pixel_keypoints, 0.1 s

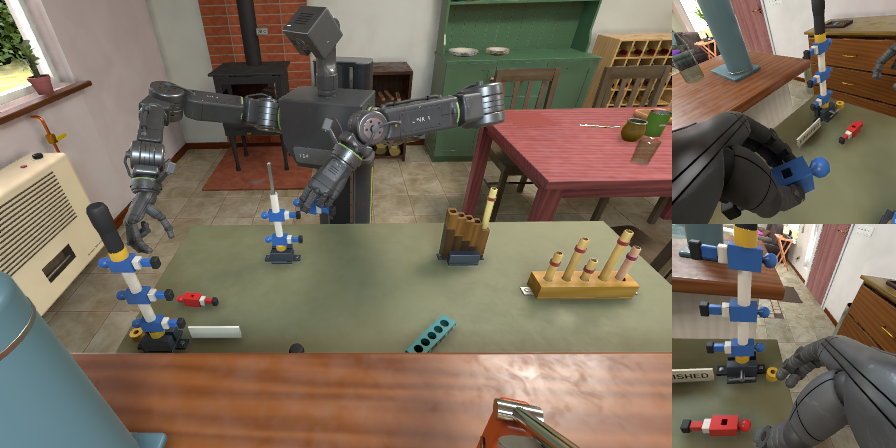R -404 40 801, 43 85 31, -52 51 -68, 47, tips 13 9 105, 20 69 105, 6 69 105, -8 34 55, -18 33 50. L -58 -46 768, -39 62 68, 44 -52 73, 16, tips 12 -25 105, 20 -54 105, 6 -54 105, -9 -35 47, -18 -35 43. Base. Camera 643, -3 -82 -58

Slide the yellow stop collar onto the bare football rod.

R273489480316550469289572478t500501499i500500499m500499500r500500500l500500499 L485358511466423494461429506t502481494i498509497m499510496r500500500l500500500 B500500500
